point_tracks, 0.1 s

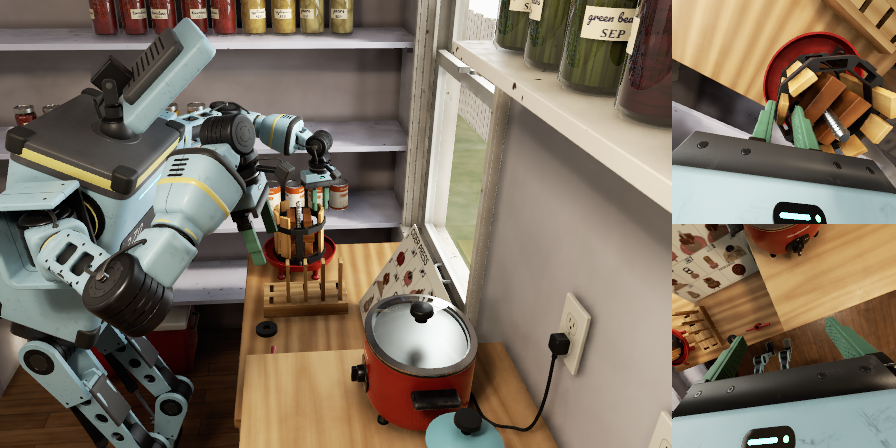R -130 32 1056, 25 87 43, -7 46 -89, 110. L -52 -59 1852, 0 90 44, -92 17 -36, 25. Base. Camera 1004, 1 -89 -46
0: (243.3, 181.7, 1.005)
1: (270.2, 224.4, 1.114)
2: (257.1, 258.8, 0.999)
10: (318.4, 169.5, 1.799)
11: (312.4, 205.7, 1.844)
12: (325.3, 203.4, 1.860)
base: (0.000, 0.000, 0.000)

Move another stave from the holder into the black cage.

0: (243.2, 181.7, 1.005)
1: (270.1, 224.4, 1.114)
2: (257.0, 258.8, 0.998)
10: (318.7, 164.9, 1.769)
11: (312.4, 201.7, 1.814)
12: (325.7, 199.6, 1.829)
